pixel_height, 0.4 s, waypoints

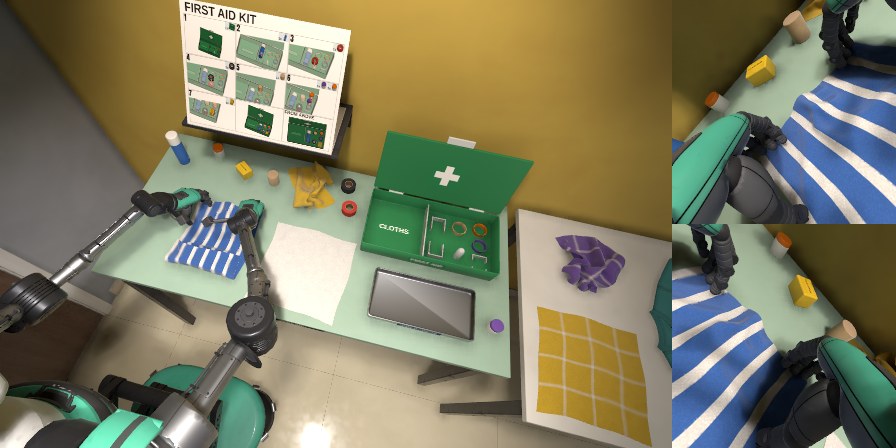R -240 1005 556, -1 100 2, -8 -2 100, 76, tips 16 1 124, 21 92 126, 4 92 125, -13 92 122, -28 94 108. L -414 1004 587, 2 100 2, -51 3 -86, 75, tips 13 -2 124, 21 -92 125, 4 -92 125, -13 -92 122, -27 -91 109. Base. Camera 1019, 5 87 48, 100 -5 0

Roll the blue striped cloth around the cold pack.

R250222008501500500499t499501500i500500500m500500500r500500500l500499500 L199213008500500500501t503501501i500500500m500500500r500500500l499497499 B500500500
